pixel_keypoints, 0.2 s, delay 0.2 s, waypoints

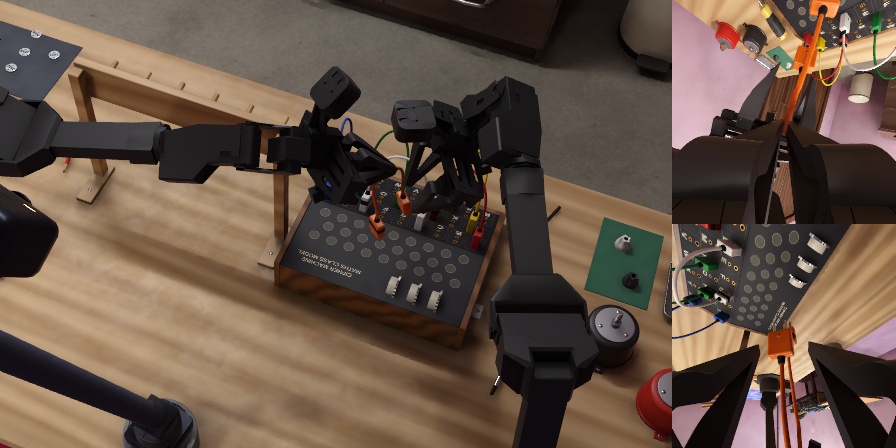R 104 -41 1276, -52 55 65, 14 81 -57, 44. L 68 -72 1215, 85 9 53, -38 -60 70, 2. Camera 1271, 4 -57 -82

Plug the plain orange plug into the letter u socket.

R621383506563432506572493505 L471396500549408498554419501
